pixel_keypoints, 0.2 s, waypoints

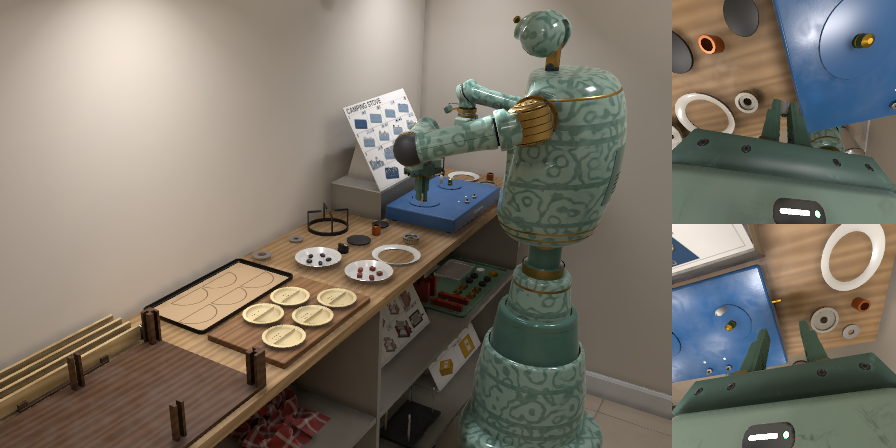R 471 -278 2554, -1 93 37, 55 -30 78, 42. L 270 -89 2199, 0 93 36, 89 -16 43, 11. Base. Camera 1706, 0 -93 -37

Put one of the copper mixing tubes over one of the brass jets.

R640334517634384517640378517 L581393528583446527577447529 B500500500
